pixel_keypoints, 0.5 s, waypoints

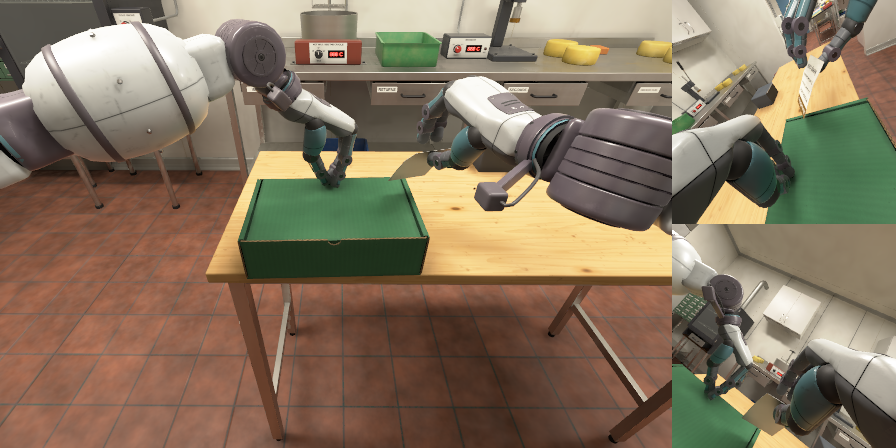R 148 -120 498, -21 16 97, -21 -97 11, 16, tips 21 39 153, 30 75 154, 6 75 154. L -10 -90 628, 0 79 61, -87 31 -39, 0, tips 18 -50 150, 32 -62 154, 4 -64 154. Base. Head 0 37. Camera 413, 0 -80 -60

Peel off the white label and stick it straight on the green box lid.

R695295524637380514631353516t501500501i500499500m500500500 L493338503489431503498427503t504475489i499514492m501508496 B500500500
